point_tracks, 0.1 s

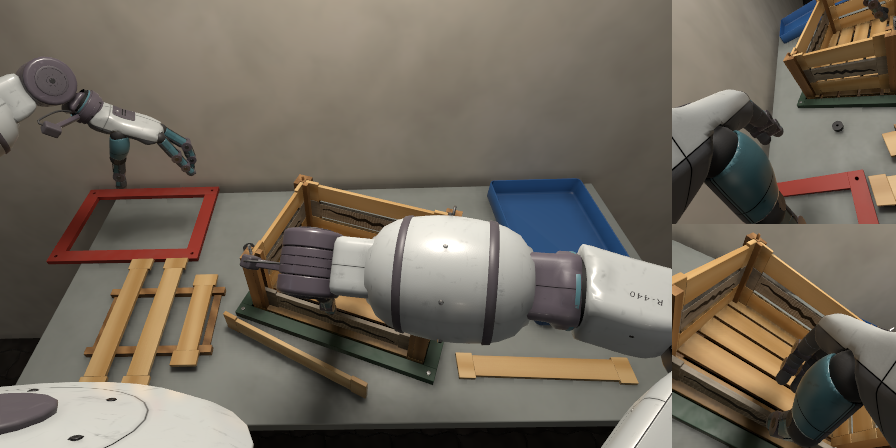R 1 127 780, 4 71 70, 37 -66 65, 36, tips 21 30 153, 30 86 155, 6 85 154. L -388 -108 920, 3 71 71, -94 25 -21, 119, tips 22 14 151, 30 -130 154, 6 -130 155. Base. Camera 764, -3 -71 -71
0: (332.4, 248.2, 0.696)
1: (329.6, 304.3, 0.762)
2: (340.8, 280.9, 0.798)
3: (0.021, 0.030, 0.153)
4: (0.030, 0.086, 0.155)
5: (0.006, 0.085, 0.154)
10: (134.7, 124.6, 0.835)
11: (121.0, 180.4, 0.906)
12: (187.7, 165.8, 0.935)
13: (0.022, 0.014, 0.151)
14: (0.030, -0.130, 0.154)
15: (0.006, -0.130, 0.155)
base: (0.000, 0.000, 0.000)

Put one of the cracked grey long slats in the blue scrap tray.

0: (330.6, 258.6, 0.713)
1: (327.8, 312.1, 0.780)
2: (339.1, 288.8, 0.816)
3: (0.021, 0.029, 0.153)
10: (134.7, 124.5, 0.835)
11: (121.0, 180.4, 0.905)
12: (187.7, 165.7, 0.934)
